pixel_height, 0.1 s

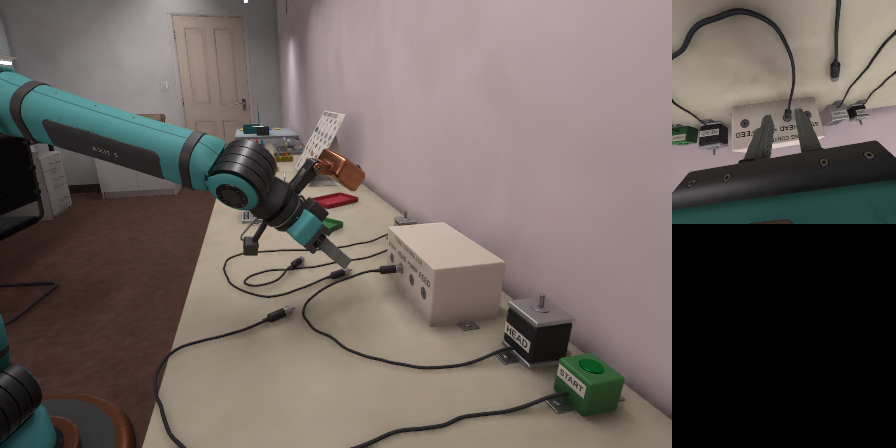R 1 274 636, 64 72 28, -41 0 91, 30. Camera 369, 0 32 95, 100 1 0

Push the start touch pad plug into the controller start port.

R304267088499487501500
